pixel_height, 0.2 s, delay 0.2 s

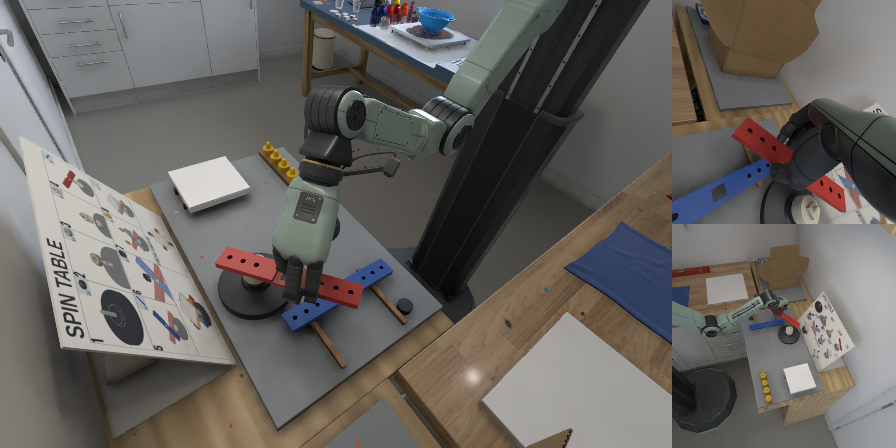R 9 456 316, 0 100 -1, -28 -1 -96, 34, tips 20 31 148, 30 83 150, 7 83 150, -13 52 67. Base. Camera 606, 8 71 70, 99 -11 0

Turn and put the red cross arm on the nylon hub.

R288269150500534501485t503529491i498484496m500485495r500499500 B500500500
